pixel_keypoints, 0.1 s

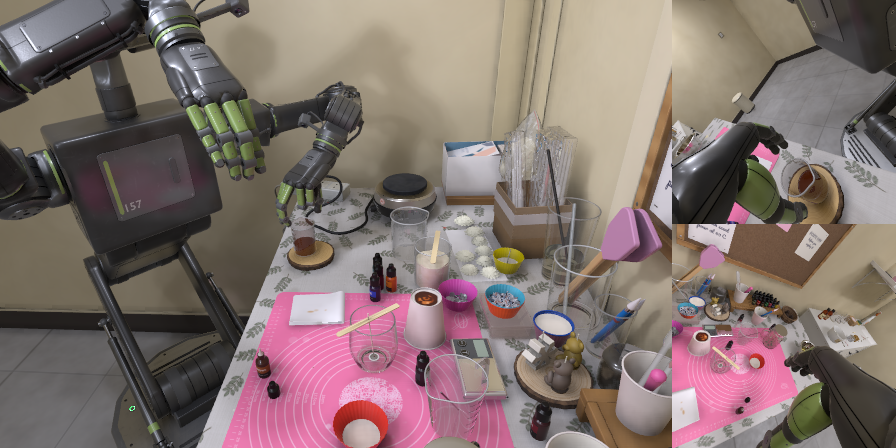R -134 -91 584, 7 87 49, 62 35 -70, 96, tips 15 -12 123, 21 106 124, 4 106 125, -13 107 122, -28 104 102. L -72 -23 949, -1 90 43, 71 -30 64, 74, tips 15 -3 124, 24 -91 125, 6 -92 125, -10 -40 65, -21 -39 58. Camera 550, -7 -87 -49

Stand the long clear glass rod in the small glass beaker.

R378250500377379500419411500 L463388489481462492445481487t500500500i500499500m500500500r500500501l500500501
